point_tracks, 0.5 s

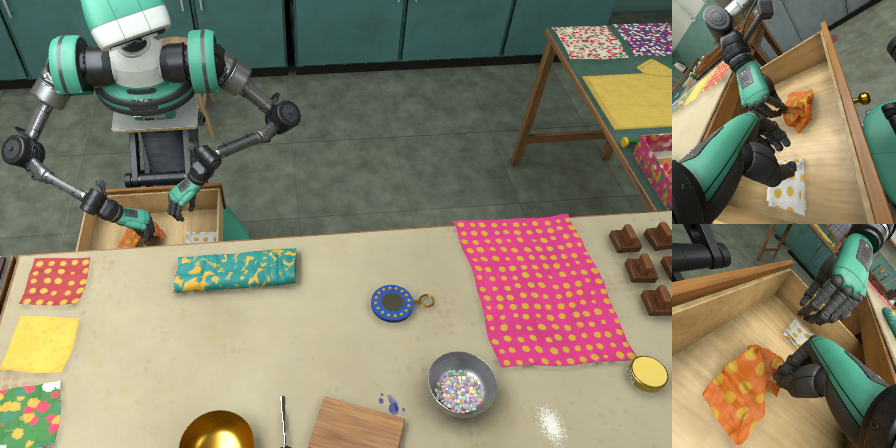R -614 33 1985, -1 66 75, 96 -19 19, 0, tips 13 44 124, 22 48 125, 3 49 126, -13 47 121, -28 49 109. L -486 -43 1992, -2 66 75, 86 -37 35, 24, tips 15 -27 124, 21 -66 125, 4 -67 125, -12 -67 122, -28 -69 109. Base. Camera 2270, 1 -66 -75
0: (134.3, 207.8, 1.895)
1: (139.7, 233.9, 1.983)
2: (146.1, 232.7, 1.987)
3: (0.013, 0.044, 0.124)
4: (0.022, 0.048, 0.125)
5: (0.003, 0.049, 0.126)
6: (-0.013, 0.047, 0.121)
7: (-0.028, 0.049, 0.109)
10: (177.2, 183.1, 1.902)
11: (189.9, 207.1, 2.000)
12: (177.0, 212.0, 1.985)
13: (0.015, -0.027, 0.124)
14: (0.021, -0.066, 0.125)
15: (0.004, -0.067, 0.125)
16: (-0.012, -0.067, 0.122)
17: (-0.028, -0.069, 0.109)
base: (0.000, 0.000, 0.000)

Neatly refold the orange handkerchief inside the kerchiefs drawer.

0: (122.4, 198.5, 1.842)
1: (128.5, 225.4, 1.931)
2: (135.1, 224.6, 1.933)
3: (0.016, 0.055, 0.121)
4: (0.021, 0.042, 0.123)
5: (0.004, 0.046, 0.124)
7: (-0.028, 0.048, 0.109)
10: (177.1, 183.1, 1.902)
11: (190.0, 207.0, 2.000)
12: (176.9, 212.0, 1.985)
